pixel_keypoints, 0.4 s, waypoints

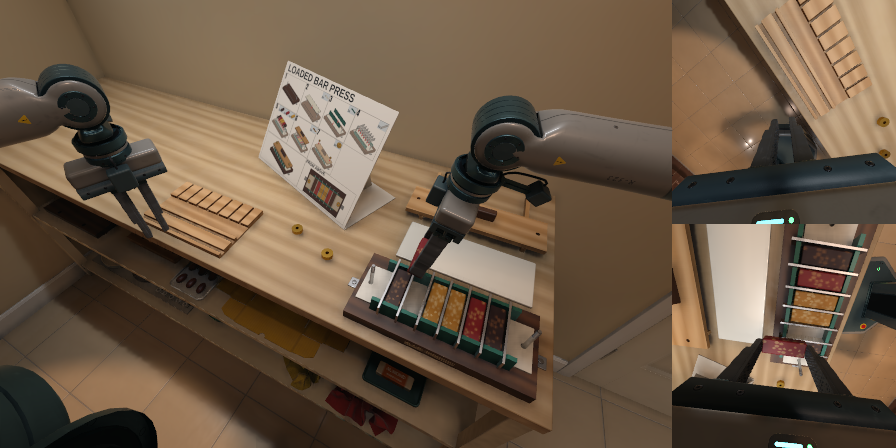R 167 52 570, -14 63 77, -46 64 -61, 80. L -359 6 606, 0 70 72, 80 -43 42, 20. Base. Camera 563, 0 -70 -72

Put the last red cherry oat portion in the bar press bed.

R619527452592555461578613460 L289430501 B500500500
